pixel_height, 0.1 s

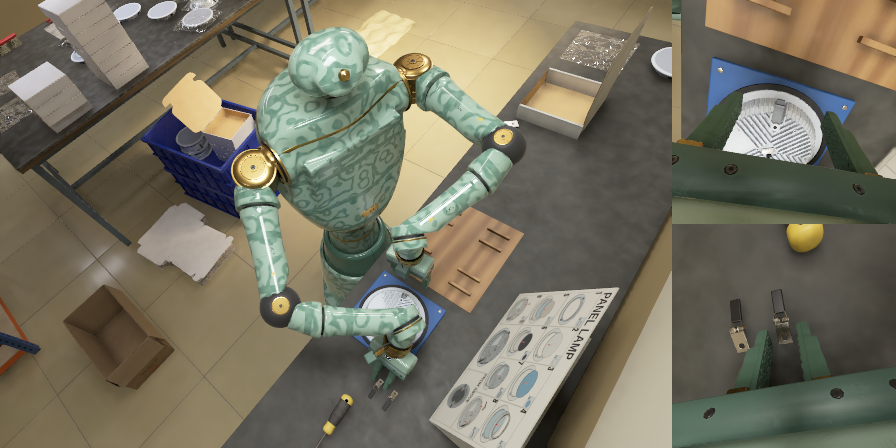R -61 1071 212, -35 84 -42, -76 0 64, 26. L 39 987 457, 1 100 -1, 81 -1 -58, 80. Base. Camera 1087, -14 83 54, 99 17 0

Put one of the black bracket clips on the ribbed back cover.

R380379014500500500495 L410276099 B500500500
